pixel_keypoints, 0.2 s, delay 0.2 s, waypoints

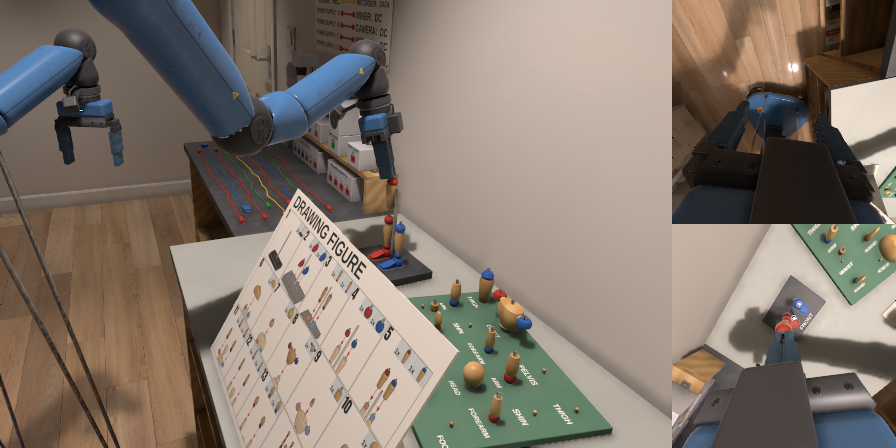R 105 -106 1065, 21 92 32, -35 38 -86, 4. L -516 -140 1110, -3 91 41, 100 3 0, 94. Base. Camera 1325, 3 -91 -41

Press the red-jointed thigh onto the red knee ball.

R538336499550420496548425501 L249316500 B500499500
